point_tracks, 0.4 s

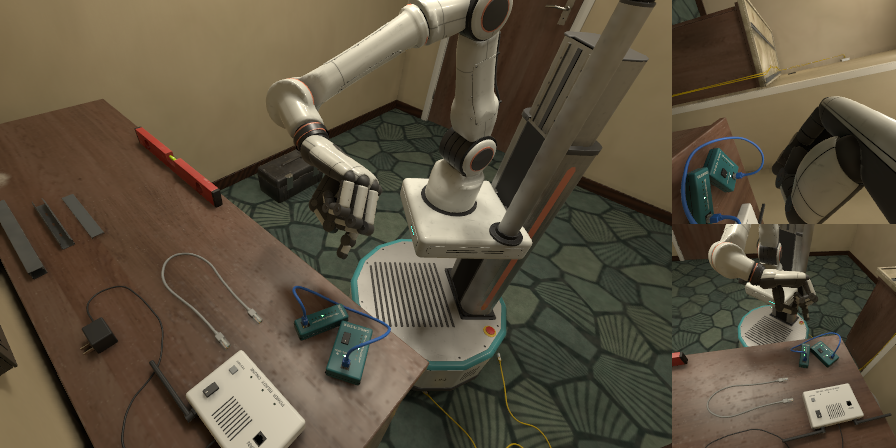R 10 42 601, -15 99 -3, 88 12 -45, 0, tips 30 62 114, 24 68 177, 9 62 105, -14 57 94, -32 55 85. Camera 1402, 7 -73 -68
0: (350.5, 179.5, 0.605)
1: (335.5, 246.3, 0.606)
2: (345.7, 248.0, 0.597)
3: (0.030, 0.062, 0.114)
4: (0.024, 0.068, 0.177)
5: (0.009, 0.062, 0.105)
6: (-0.014, 0.057, 0.094)
7: (-0.032, 0.055, 0.085)

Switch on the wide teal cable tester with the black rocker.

done
